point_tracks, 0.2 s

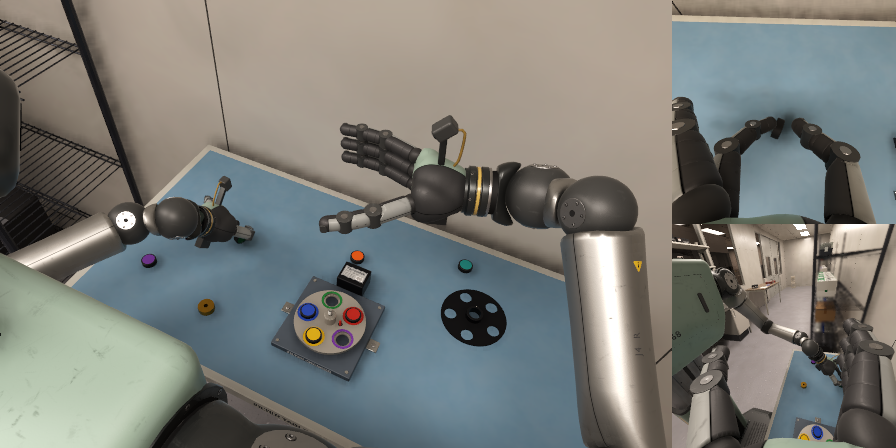R 10 -54 644, -98 -9 16, 17 -72 67, 126, tips 0 -75 145, 23 74 147, 0 74 147, -23 74 147. L -212 5 1144, 32 6 95, 86 41 -31, 17, tips 0 18 145, 23 -98 133, 0 -16 147, -23 -98 133. Base. Camera 929, 4 -66 -75
0: (440.8, 187.5, 0.626)
1: (332.4, 221.9, 0.596)
2: (351.8, 143.2, 0.693)
3: (0.000, -0.075, 0.145)
4: (0.023, 0.074, 0.147)
5: (0.000, 0.074, 0.147)
6: (-0.023, 0.074, 0.147)
10: (209.5, 221.6, 1.030)
11: (245.8, 228.7, 1.138)
12: (232.5, 221.9, 1.150)
13: (0.000, 0.018, 0.145)
14: (0.023, -0.098, 0.133)
15: (0.000, -0.016, 0.147)
16: (-0.023, -0.098, 0.133)
base: (0.000, 0.000, 0.000)

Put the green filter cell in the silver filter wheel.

0: (440.7, 187.4, 0.626)
1: (332.4, 221.9, 0.596)
2: (351.7, 143.3, 0.694)
10: (207.7, 224.7, 1.046)
11: (249.1, 234.2, 1.149)
12: (226.0, 222.1, 1.170)
13: (0.000, 0.033, 0.145)
14: (0.023, -0.102, 0.129)
15: (0.000, -0.031, 0.146)
16: (-0.023, -0.102, 0.130)
